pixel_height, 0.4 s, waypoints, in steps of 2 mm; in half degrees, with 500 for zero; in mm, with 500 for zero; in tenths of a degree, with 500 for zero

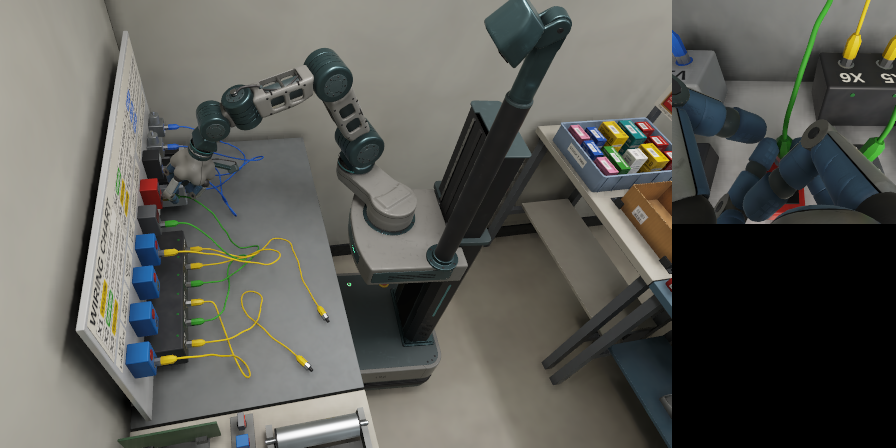R -324 910 811, -40 91 -9, -47 -29 -83, 33, tips 0 -31 128, -24 0 98, 0 20 154, -20 0 153. Base. Camera 1916, 7 77 63, 100 -10 0

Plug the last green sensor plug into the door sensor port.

R175196503500500501486t500500500i500500500m500490495r510500495 B500500500
